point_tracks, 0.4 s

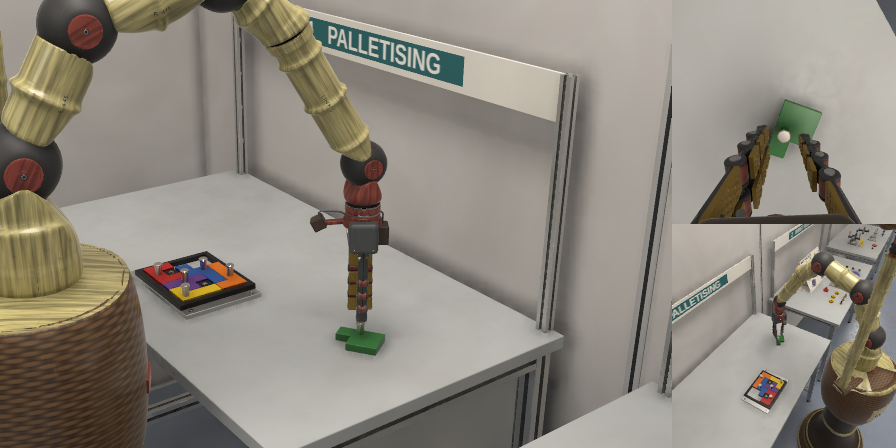R 46 150 1779, -1 92 38, 4 38 -92, 36. Base. Camera 888, 1 -93 -38
0: (361.0, 244.7, 1.733)
1: (358.8, 297.1, 1.805)
2: (360.9, 311.0, 1.753)
base: (0.000, 0.000, 0.000)

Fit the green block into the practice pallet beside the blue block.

0: (361.3, 252.5, 1.739)
1: (359.6, 307.9, 1.797)
2: (360.7, 314.9, 1.772)
